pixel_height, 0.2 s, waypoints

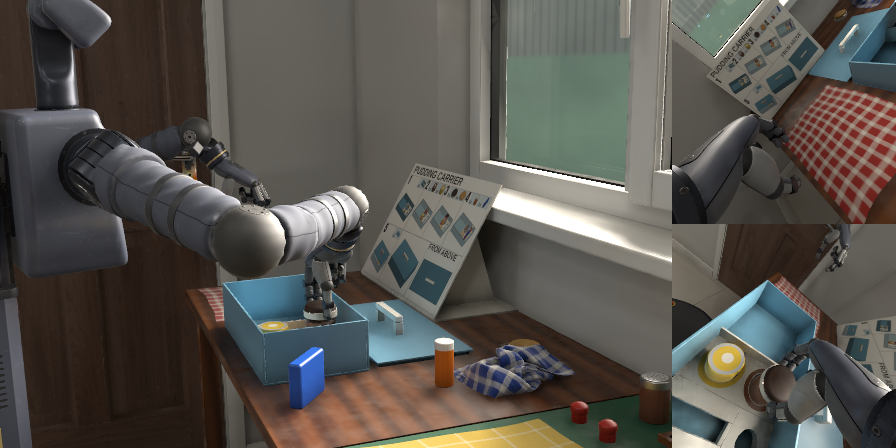R -39 424 1423, -1 100 0, -31 -1 95, 54, tips 15 10 124, 24 79 126, 6 79 125, -11 43 56, -22 42 51. L -222 340 1876, 0 100 0, -100 0 5, 53, tips 15 -13 124, 24 -80 125, 6 -81 126, -10 -40 66, -21 -39 60. Base. Camera 508, -1 19 98, 100 3 0

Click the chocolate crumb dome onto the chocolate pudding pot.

R320313070500500500485t501513499i499493500m500495499r500500500l500500500 L243216168500500500501t500500500i500500500m500500500r500500500l500500500
